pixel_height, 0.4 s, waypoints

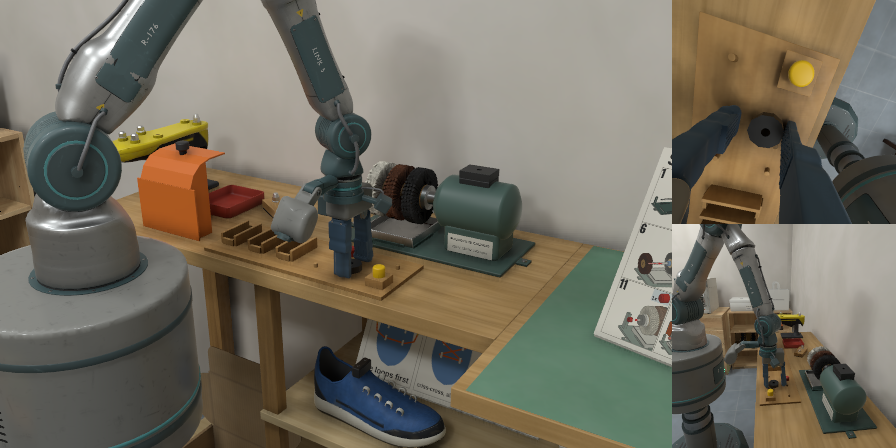R 0 554 1187, -1 100 0, -57 -1 -82, 53. Base. Camera 569, -1 37 93, 100 3 0

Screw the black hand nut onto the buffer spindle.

R344268014500500500460 B500500500
